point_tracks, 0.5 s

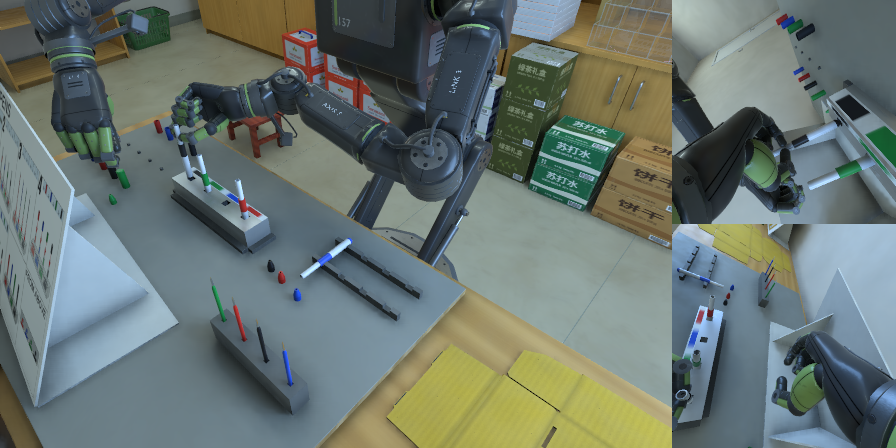R -346 -101 701, 4 75 66, 32 62 -72, 9, tips 18 30 106, 18 65 107, 6 43 74, -10 40 66, -22 39 60. L -287 -153 784, -69 63 -37, 71 46 -53, 0, tips 18 -36 106, 19 -53 108, 7 -45 63, -10 -43 56, -22 -42 51. Base. Camera 1361, -3 -75 -66
0: (84.1, 86.7, 0.622)
1: (115.7, 154.5, 0.711)
2: (115.0, 164.0, 0.690)
3: (0.018, 0.030, 0.106)
4: (0.018, 0.065, 0.107)
5: (0.006, 0.043, 0.074)
6: (-0.010, 0.040, 0.066)
7: (-0.022, 0.039, 0.060)
10: (225.3, 100.6, 0.829)
11: (175.3, 138.2, 0.779)
12: (169.5, 134.1, 0.789)
13: (0.018, -0.036, 0.106)
14: (0.019, -0.053, 0.108)
15: (0.007, -0.045, 0.063)
16: (-0.010, -0.043, 0.056)
17: (-0.022, -0.042, 0.051)
base: (0.000, 0.000, 0.000)

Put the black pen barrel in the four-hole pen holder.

0: (84.2, 86.7, 0.621)
1: (115.8, 154.4, 0.711)
2: (115.1, 164.1, 0.690)
3: (0.018, 0.029, 0.106)
5: (0.006, 0.043, 0.075)
6: (-0.010, 0.040, 0.065)
7: (-0.020, 0.039, 0.060)
10: (226.7, 107.3, 0.838)
11: (177.4, 144.9, 0.788)
12: (171.6, 140.8, 0.798)
13: (0.019, -0.041, 0.104)
14: (0.020, -0.047, 0.104)
16: (-0.011, -0.042, 0.056)
